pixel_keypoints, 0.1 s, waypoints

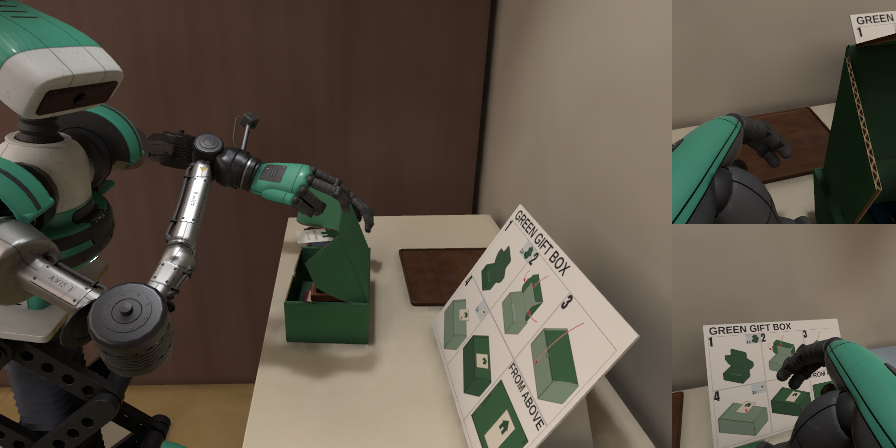R -11 -31 936, 65 55 52, 69 -14 -71, 60, tips 15 9 125, 23 85 125, 6 85 125, -10 40 66, -21 39 60. L 39 19 1265, 35 91 -22, -93 37 6, 57, tips 15 -11 125, 23 -83 125, 6 -82 125, -10 -40 66, -21 -39 60. Base. Camera 626, -1 -92 -39

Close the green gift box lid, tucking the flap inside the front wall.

R452375550474455540510438551t500500500i500501500r500500500l500501500 L512453487511531500539520489t500500500i500500500m501501500r500501499l500500500 B500500500
